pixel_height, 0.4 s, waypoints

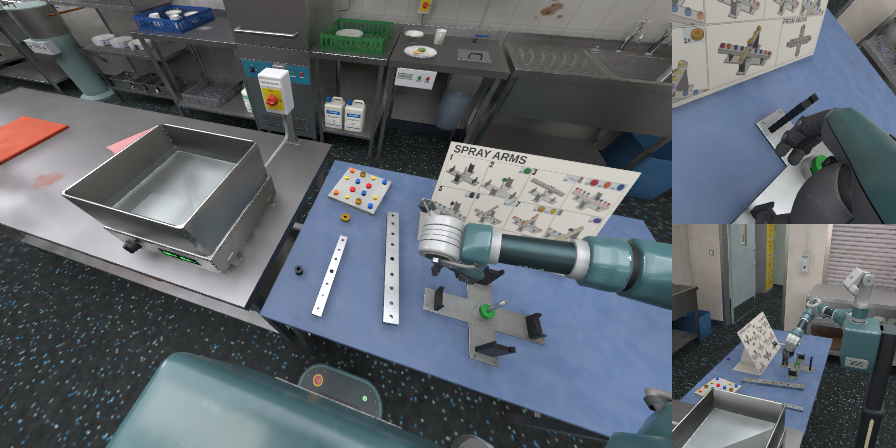R 291 542 245, -1 100 0, 99 1 11, 53, tips 15 13 124, 24 81 125, 6 81 125, -10 40 66, -21 39 59. Base. Head 18 54. Camera 643, 0 81 59, 100 0 0

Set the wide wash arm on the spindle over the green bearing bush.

R393254049499530500501t500500500i500500500m500500500r500500500l500500500 B500500500
